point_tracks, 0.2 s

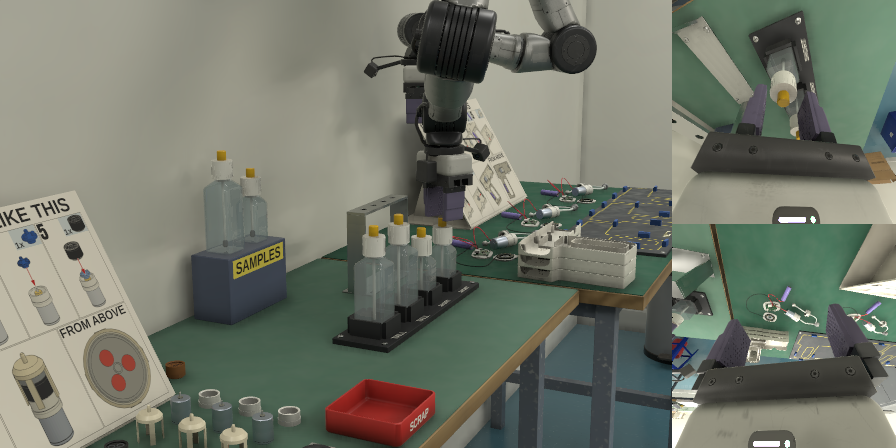R 171 -228 1946, 2 98 21, 15 -21 96, 94. L 189 -23 1635, 2 98 21, 52 17 -84, 40. Base. Camera 479, -2 -98 -21
0: (416.6, 55.8, 1.921)
1: (414.7, 116.9, 1.891)
2: (418.4, 111.4, 2.001)
10: (443.0, 142.1, 1.609)
11: (453.4, 212.9, 1.610)
12: (432.4, 207.4, 1.660)
base: (0.000, 0.000, 0.000)

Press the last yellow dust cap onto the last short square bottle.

0: (416.6, 55.9, 1.920)
1: (414.7, 117.0, 1.891)
2: (418.4, 111.5, 2.001)
10: (454.0, 119.9, 1.590)
11: (464.5, 191.6, 1.590)
12: (442.9, 186.6, 1.641)
